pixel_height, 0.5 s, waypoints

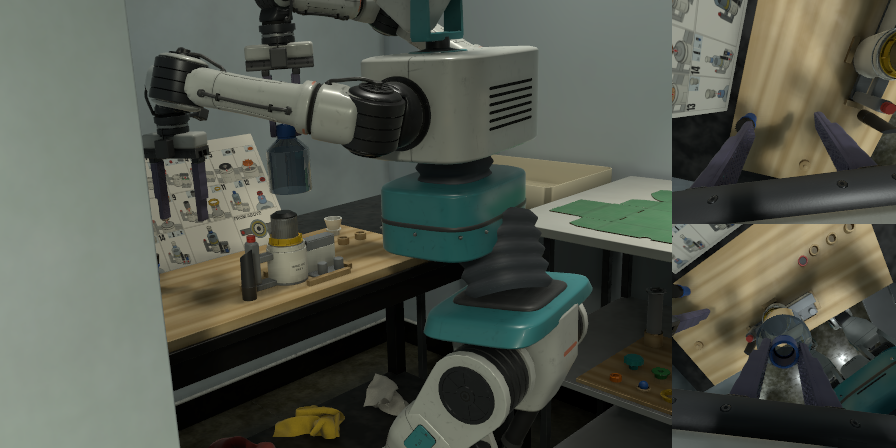R -109 184 1446, 1 100 0, 100 -1 2, 37. L -332 345 1461, 1 100 0, 91 -1 -42, 83. Base. Camera 512, -1 25 97, 100 6 0

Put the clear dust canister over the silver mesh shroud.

R277139310500500501490 L148235121501528502500 B500500500
